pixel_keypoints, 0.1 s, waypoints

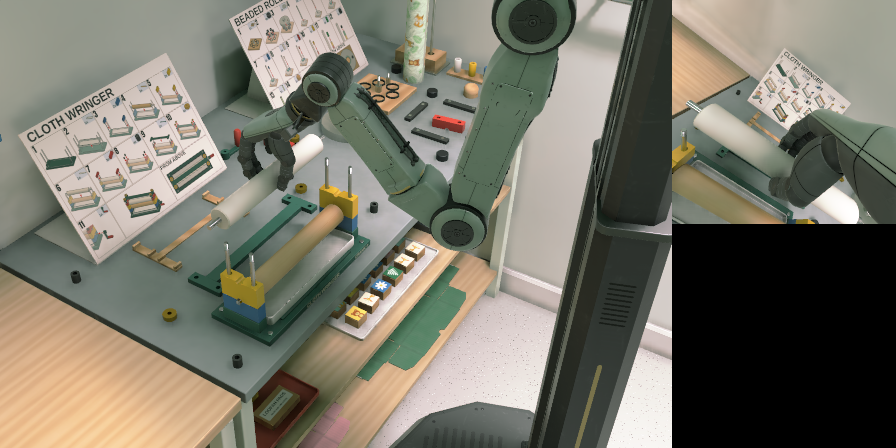R -124 -86 1551, 1 79 61, -83 -33 45, 36, tips 20 29 148, 30 84 150, 8 84 150, -13 51 67. Base. Camera 1119, 0 -79 -62

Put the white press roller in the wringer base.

R445358490459447492442437488t503533489i498483496m499484495r500500500 B500500500
